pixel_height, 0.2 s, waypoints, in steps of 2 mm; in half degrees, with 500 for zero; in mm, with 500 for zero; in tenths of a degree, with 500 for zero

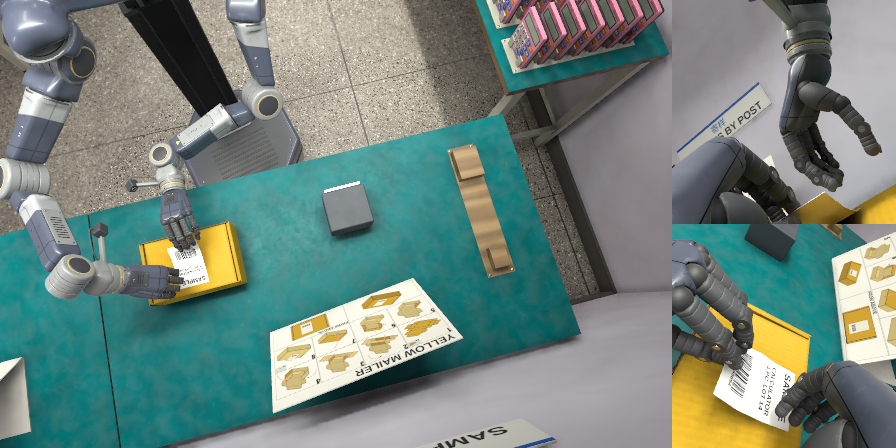R -439 1029 71, -14 99 1, 99 14 -1, 46, tips 16 16 125, 21 77 125, 4 77 125, -12 78 122, -27 80 110. L -395 1038 151, 25 50 -83, -18 86 47, 0, tips 16 -41 123, 22 -51 125, 4 -52 125, -12 -49 121, -28 -50 110. Base. Camera 1937, 0 98 19, 100 0 0

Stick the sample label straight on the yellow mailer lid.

R176273444500500500500t500500500i500500500m500500500r500500500l500500500 L184243442500500500500t502492498i498509497m500504498r500500500l500500500 B500500500
